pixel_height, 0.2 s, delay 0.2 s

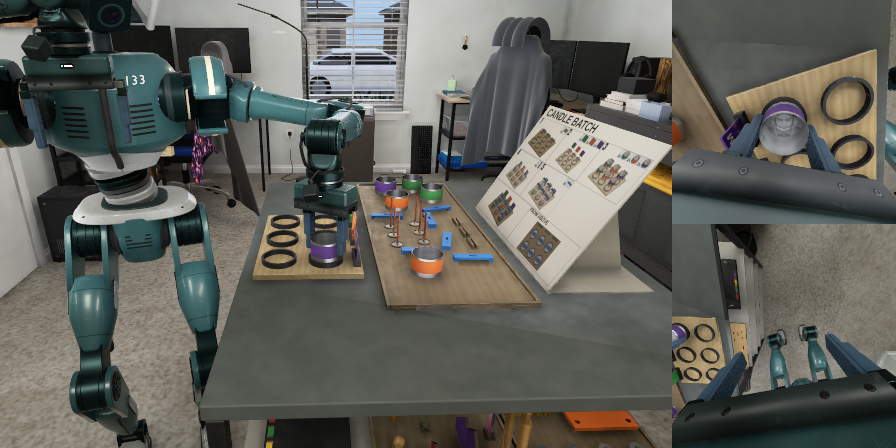R -389 155 723, 0 100 0, -95 0 -30, 110. L -19 382 818, 0 100 1, -88 0 48, 57. Base. Camera 430, 0 38 92, 100 0 0

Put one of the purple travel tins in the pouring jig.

R084136275 L324247040500500500491 B500500500
